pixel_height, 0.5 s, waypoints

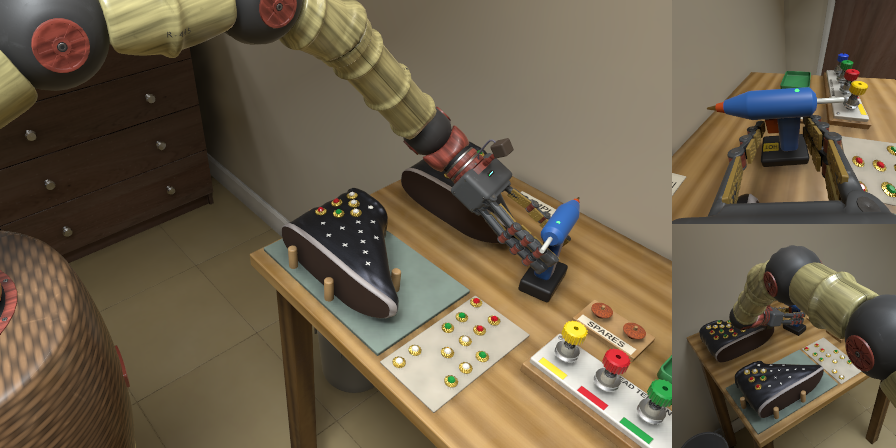R 348 612 702, 70 46 -55, -62 0 -78, 62. Camera 694, 0 63 78, 100 0 0

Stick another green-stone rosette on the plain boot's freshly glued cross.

R527226102500500501505
